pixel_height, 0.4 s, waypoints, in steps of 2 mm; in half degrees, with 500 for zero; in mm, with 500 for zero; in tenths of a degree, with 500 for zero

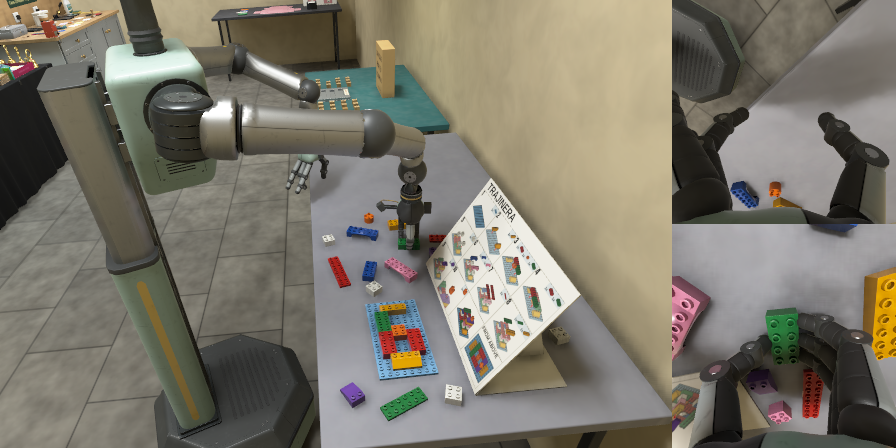R 172 783 1034, 0 100 0, 10 0 99, 26, tips 0 -22 144, 23 22 146, 0 22 146, -23 22 146. L -121 738 1357, 0 100 1, 68 0 73, 76, tips 0 48 145, 23 -102 129, 0 -46 146, -23 -101 131. Base. Camera 1558, -3 57 82, 100 6 0

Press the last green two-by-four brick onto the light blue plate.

R406237399500512500485t500524489i500485495m500485496r500485495 L313179410500500500499t500500500i500501501m500500500r500497497 B500500500
